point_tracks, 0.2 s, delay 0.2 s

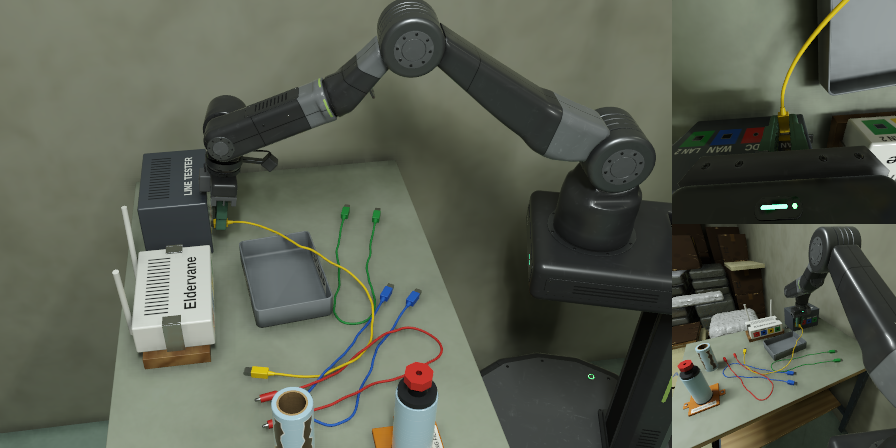R -228 -7 1461, -14 80 59, 16 60 -78, 14. Base. Camera 939, 0 -79 -61
0: (222.6, 168.2, 1.391)
1: (219.5, 214.3, 1.474)
2: (220.1, 224.4, 1.448)
base: (0.000, 0.000, 0.000)

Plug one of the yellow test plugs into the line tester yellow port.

0: (216.0, 168.9, 1.390)
1: (212.9, 216.9, 1.468)
2: (213.3, 223.0, 1.452)
